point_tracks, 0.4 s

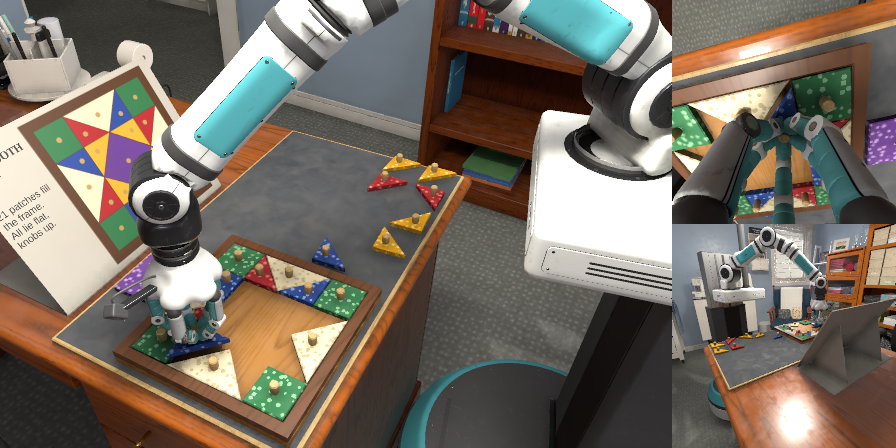R -206 152 811, -1 78 63, 8 -63 78, 9, tips 0 -11 145, 11 -4 147, 8 10 146, -8 10 146, -11 -4 146. Base. Camera 704, 1 -78 -63
0: (179.4, 267.6, 0.736)
1: (190.5, 335.6, 0.800)
2: (196.0, 320.4, 0.823)
3: (0.000, -0.011, 0.145)
4: (0.011, -0.004, 0.147)
5: (0.008, 0.010, 0.146)
6: (-0.008, 0.010, 0.146)
7: (-0.011, -0.004, 0.146)
base: (0.000, 0.000, 0.000)

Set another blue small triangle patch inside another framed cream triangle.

0: (179.7, 270.2, 0.739)
1: (191.7, 335.4, 0.806)
2: (195.5, 324.7, 0.822)
3: (0.000, -0.001, 0.139)
4: (-0.006, 0.004, 0.136)
5: (-0.003, -0.004, 0.135)
6: (0.004, -0.006, 0.134)
7: (0.007, 0.002, 0.135)
base: (0.000, 0.000, -0.001)
